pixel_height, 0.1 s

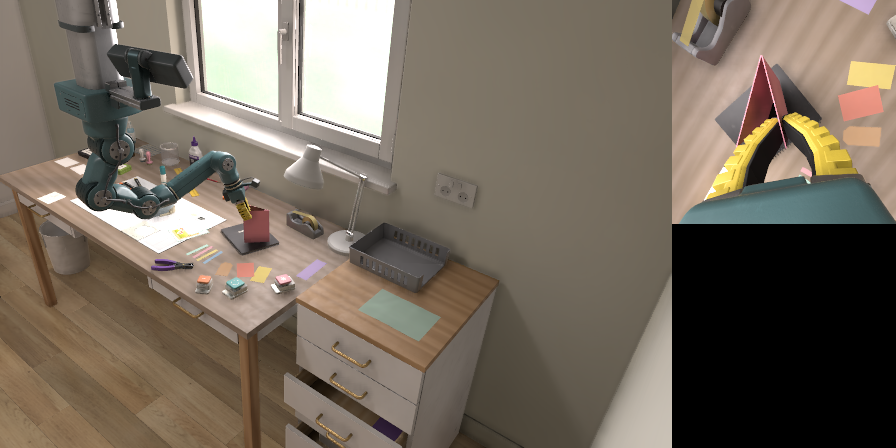R -274 975 1675, 33 94 5, 15 0 -99, 0. Base. Camera 1048, 3 51 86, 100 -5 0

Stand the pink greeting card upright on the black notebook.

R247217070500500500501 B500500500
